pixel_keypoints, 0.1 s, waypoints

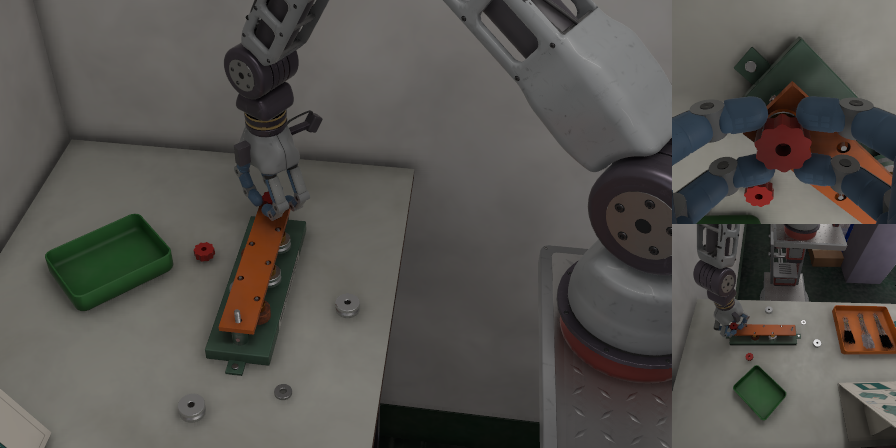R -96 -29 1386, 2 75 66, 59 53 -61, 15, tips 19 -16 130, 18 15 131, -18 13 130, -18 -14 130. Base. Camera 972, -2 -74 -67

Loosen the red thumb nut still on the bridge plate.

R431377501433458504440484497t500497500i500505500m500507501r500494501 B500500500
